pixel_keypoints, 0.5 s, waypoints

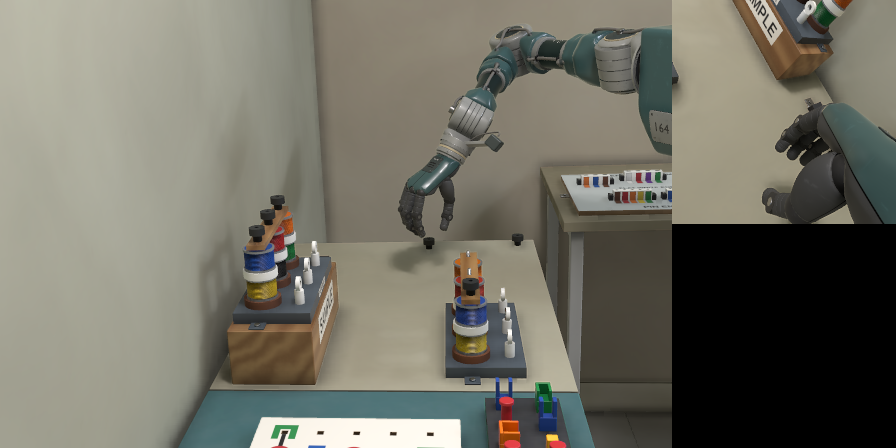R 186 6 1684, 5 95 30, -89 18 -42, 39, tips 15 20 124, 22 74 126, 4 74 125, -12 74 121, -27 76 109. Base. Camera 620, -6 -95 -30

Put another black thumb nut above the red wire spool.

R590423599602498600581509593t500500501i500500500m500500500r500500500l500500500 B500500500
